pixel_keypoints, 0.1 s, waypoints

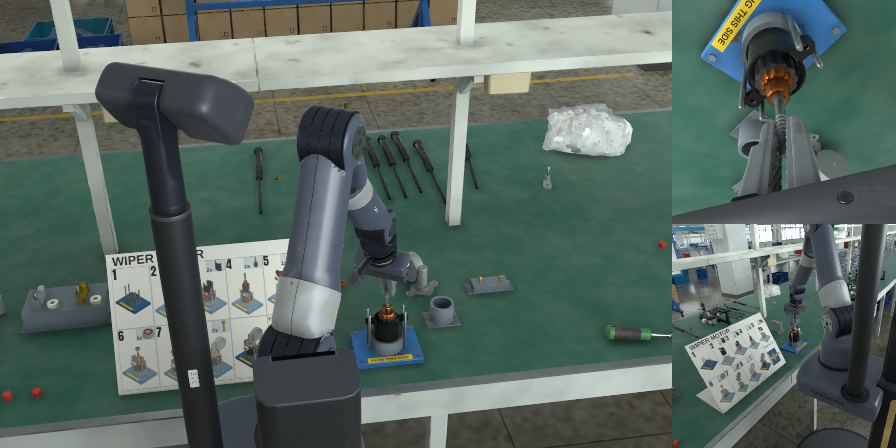R 113 142 1729, 16 64 75, -91 -19 36, 7. Base. Camera 1200, -2 -85 -53

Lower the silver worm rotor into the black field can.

R544556504554606505546603504 B500501500
